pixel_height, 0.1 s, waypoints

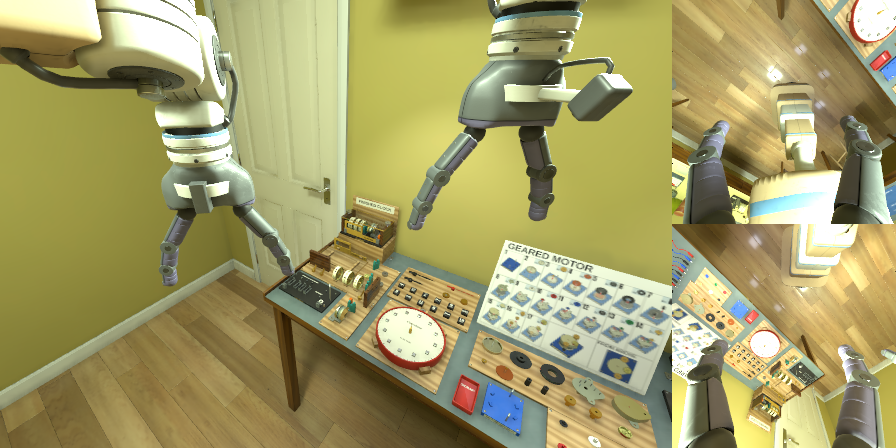R 161 139 272, 0 100 0, -99 0 -14, 126, tips 0 -74 146, 0 74 147. L -139 227 279, 0 100 0, 99 0 14, 126, tips 0 75 146, 0 -74 147. Base. Head -8 29. Camera 756, 0 49 87, 100 0 0

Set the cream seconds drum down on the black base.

R479212617500500500500 L229270529
